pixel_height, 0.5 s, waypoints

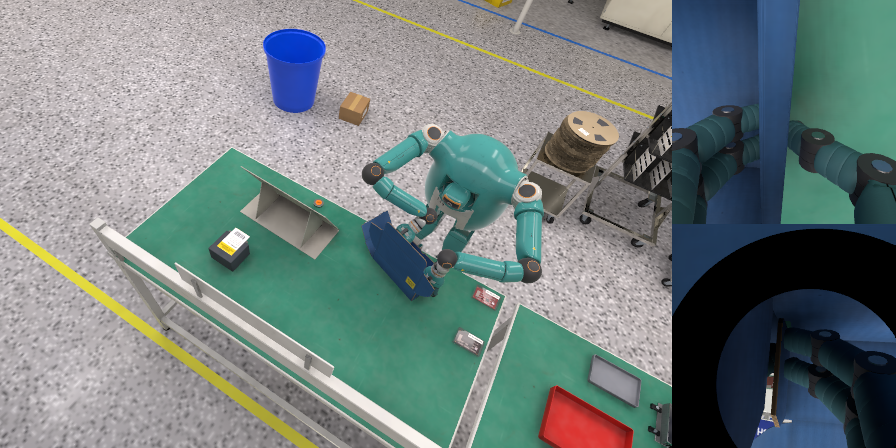R 362 1433 913, -71 60 -37, 53 11 -84, 0, tips 0 -9 145, 12 6 145, -12 5 146. L 510 1435 717, -11 99 -9, 61 0 -79, 4, tips 0 6 143, 12 -15 145, -12 -15 145. Base. Camera 1464, 8 81 58, 99 -10 0

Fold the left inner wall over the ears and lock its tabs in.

R384248029500500501500t500516492i500488494m500488494 L423291027488500511496t500487493i500511496m500511496 B500500500
